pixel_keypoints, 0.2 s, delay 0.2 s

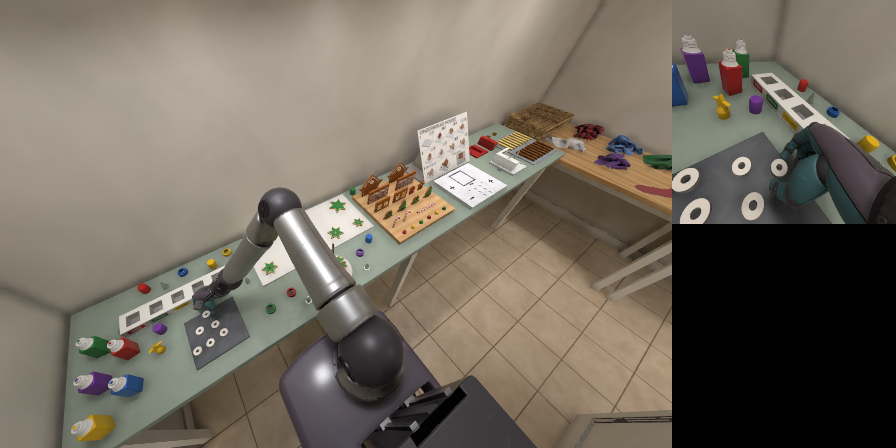R -475 325 860, -14 87 48, -93 -29 25, 19, tips 15 22 124, 15 69 125, 6 43 73, -10 40 65, -21 39 59. Base. Camera 890, 0 -65 -76

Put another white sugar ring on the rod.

R366596500375636499365627502t500501500i500502500m500500501r500500501l500500501
